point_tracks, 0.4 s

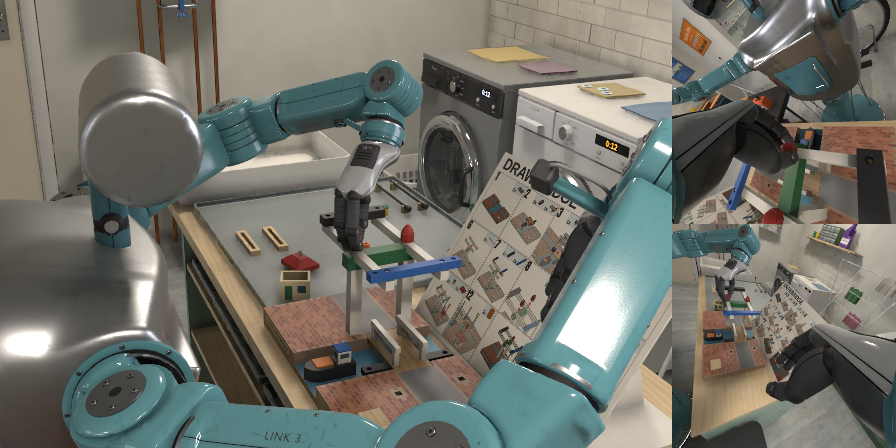R 213 73 804, -35 79 50, 40 -36 84, 32, tips 15 23 124, 21 70 125, 4 70 125. L 27 20 1190, 0 92 38, 40 -35 85, 11, tips 16 -34 124, 21 -61 125, 4 -59 125. Base. Camera 673, 1 -92 -39
0: (620.5, 198.5, 0.743)
1: (550.4, 310.2, 0.782)
2: (559.8, 286.8, 0.826)
3: (0.015, 0.023, 0.124)
4: (0.021, 0.070, 0.125)
5: (0.004, 0.070, 0.125)
10: (355.0, 157.0, 1.145)
11: (358.0, 233.1, 1.204)
12: (349.9, 240.9, 1.177)
13: (0.016, -0.034, 0.124)
14: (0.021, -0.061, 0.125)
15: (0.004, -0.059, 0.125)
base: (0.000, 0.000, 0.000)

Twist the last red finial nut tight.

0: (620.5, 198.8, 0.743)
1: (550.3, 310.4, 0.782)
2: (559.7, 287.0, 0.826)
3: (0.015, 0.024, 0.124)
10: (356.2, 158.1, 1.143)
11: (360.6, 236.3, 1.195)
12: (348.8, 239.1, 1.185)
13: (0.015, -0.046, 0.120)
14: (0.020, -0.051, 0.122)
15: (0.004, -0.056, 0.123)
